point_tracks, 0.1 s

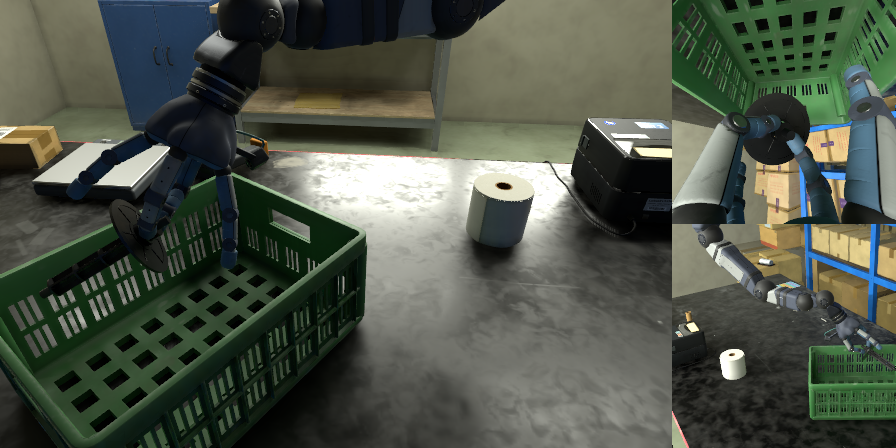R -206 1 515, -45 89 9, 8 15 -99, 17, tips 0 -17 146, 91 0 145, -1 16 146, -90 0 145. Base. Camera 523, -1 -83 -56
0: (198.7, 127.7, 0.504)
1: (158.8, 221.3, 0.533)
2: (148.8, 226.1, 0.497)
3: (0.000, -0.017, 0.146)
4: (0.091, 0.000, 0.145)
5: (-0.001, 0.016, 0.146)
6: (-0.090, 0.000, 0.145)
base: (0.000, 0.000, 0.000)

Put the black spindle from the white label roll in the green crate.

0: (201.7, 144.2, 0.515)
1: (160.6, 236.1, 0.537)
2: (154.9, 239.5, 0.515)
3: (0.000, -0.004, 0.139)
4: (0.092, 0.000, 0.145)
5: (0.000, -0.002, 0.136)
6: (-0.091, 0.000, 0.145)
